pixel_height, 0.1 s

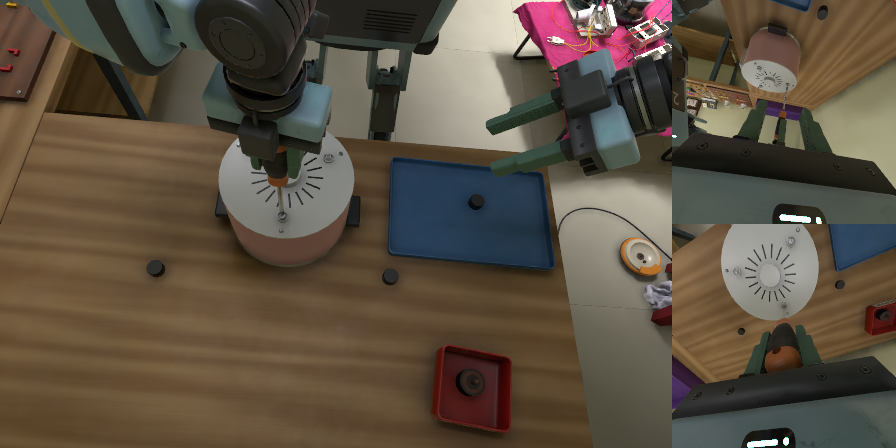R -39 438 265, 1 100 0, 97 -1 -24, 33. L 217 406 279, -71 71 4, -6 -1 -100, 46. Base. Camera 730, 6 92 40, 100 -7 0

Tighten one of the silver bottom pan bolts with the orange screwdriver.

R276161292500450500467 L500144323500500500500 B500500500
